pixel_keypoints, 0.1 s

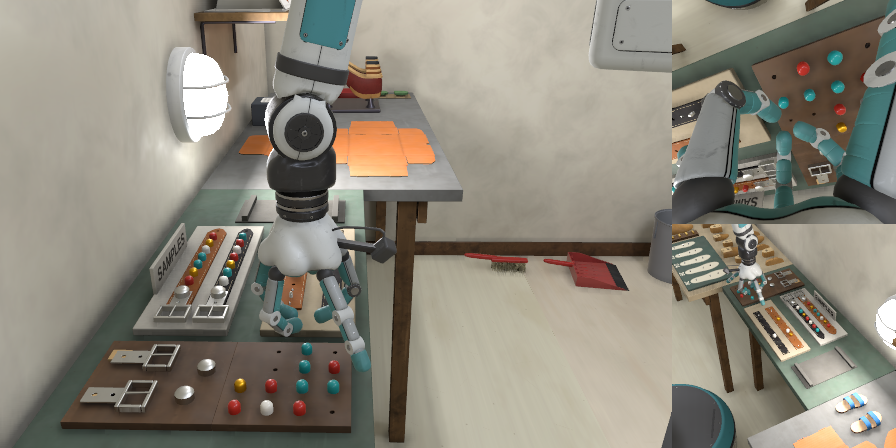R -38 124 703, 0 92 40, -96 11 -25, 21, tips 0 -19 133, 113 -37 129, 11 15 132, -11 15 132, -114 -37 128. Base. Camera 437, -1 -92 -40

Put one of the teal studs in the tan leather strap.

R466517502483643500455650502t500500500i499500501m499499500r501499500l501500501 B500500500
